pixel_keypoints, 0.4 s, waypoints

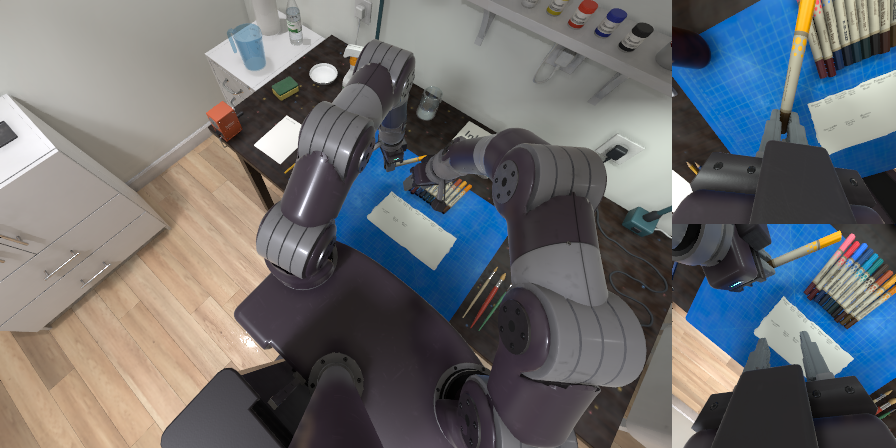R 227 -113 811, -15 13 98, 98 -10 16, 45. L 178 -195 949, 14 35 93, 27 89 -37, 13. Camera 895, 0 -39 -92

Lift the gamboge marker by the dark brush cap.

R585405540556427531572418534 L540372507541411506541403501
